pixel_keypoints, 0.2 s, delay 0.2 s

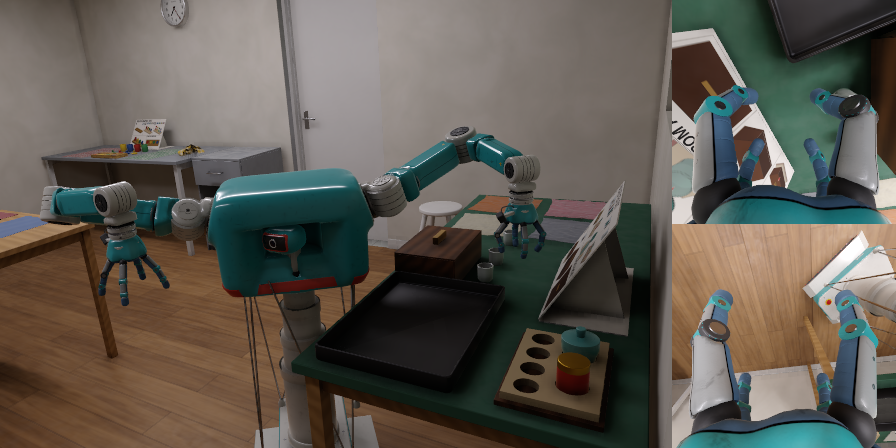R -470 148 1191, 8 95 29, 99 -10 7, 126, tips 0 -73 123, 72 0 123, 0 72 123, -72 0 123. L 488 64 1359, 7 96 28, -99 4 13, 76, tips 0 44 123, 44 0 123, 0 -45 123, -44 0 123. Base. Camera 635, -8 -95 -29

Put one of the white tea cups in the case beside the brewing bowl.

R289521499267598500330588500t500500500i500500500r500500500 L682470500662535501702534500t500500500i501500500m500500500r499500500 B505495622
